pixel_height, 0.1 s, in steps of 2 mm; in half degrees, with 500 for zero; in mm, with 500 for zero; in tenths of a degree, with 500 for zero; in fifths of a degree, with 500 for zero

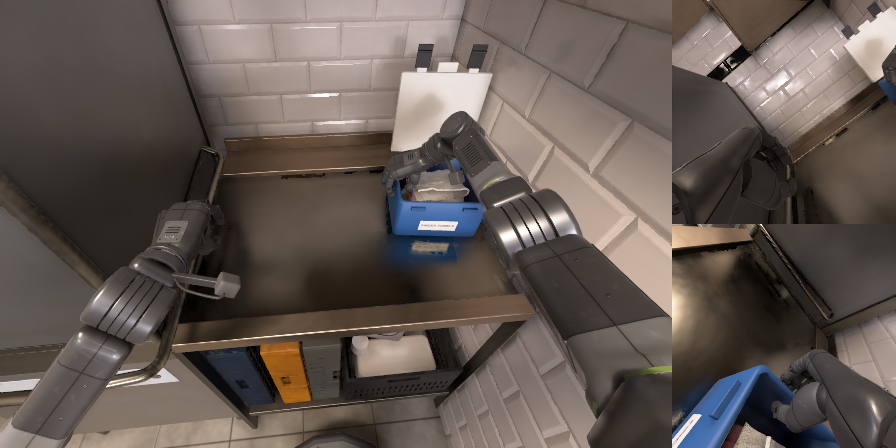R 168 507 616, 1 97 26, -100 0 3, 13, tips 15 31 124, 21 60 125, 4 59 126, -13 59 122, -28 60 109. L -223 398 370, -1 79 61, 1 61 -79, 18, tips 15 -30 124, 21 -64 125, 4 -63 125, -13 -64 122, -27 -66 109. Base. Head -6 46. Camera 1475, 0 72 70, 100 0 0

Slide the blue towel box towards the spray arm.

R397190484500500500496t499504500i500496500m500501499r500500500l500494500 L215229539500500500501t500501500i500500501m500500500r500500500l500500500 B500500500 E500500
